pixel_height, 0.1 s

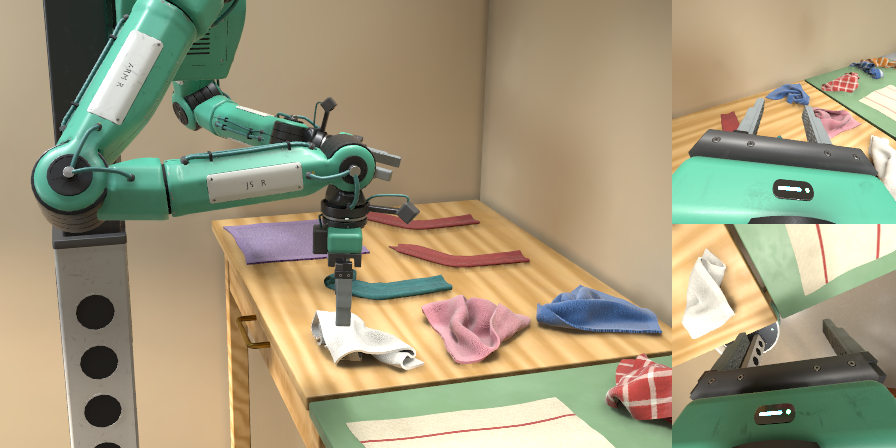R 10 537 1339, -2 100 0, 1 0 -100, 110. L 103 460 1835, 94 20 -27, -30 16 -94, 56. Base. Camera 846, 0 30 95, 100 0 0

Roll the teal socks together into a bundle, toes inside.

R341301310 L391164393529505482500 B500500500
